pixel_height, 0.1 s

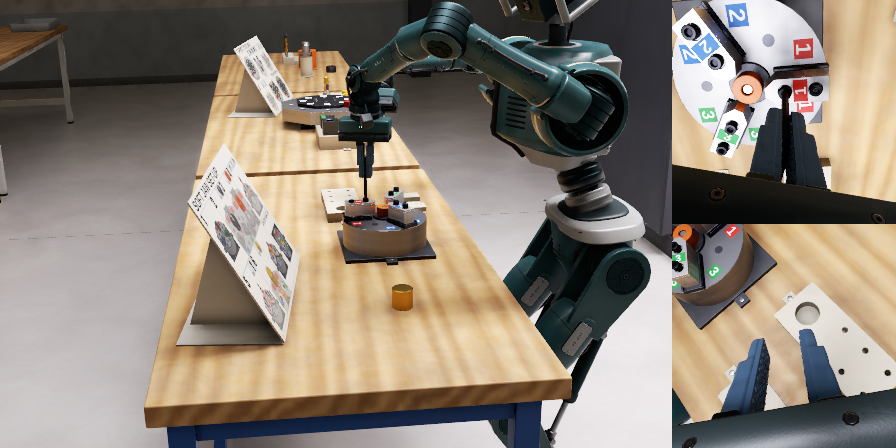R 65 493 2154, -26 77 -58, -91 1 42, 26. L 53 515 1875, 0 100 0, -98 0 21, 6. Base. Camera 692, -1 32 95, 100 2 0

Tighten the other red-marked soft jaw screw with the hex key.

R366133199 L365171176500500500494 B500500500
